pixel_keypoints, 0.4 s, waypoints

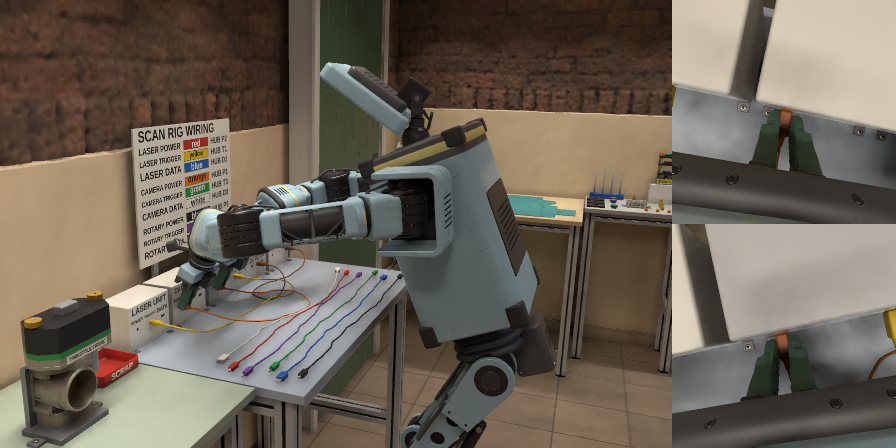R -323 167 1789, -40 84 35, 37 -21 91, 12. L -385 202 1636, -40 84 35, 36 -21 91, 12. Base. Camera 1454, 1 -97 -23

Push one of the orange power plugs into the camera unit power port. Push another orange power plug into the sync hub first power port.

R399535500380592496389585504 L365559500355613504344621496 B499500500
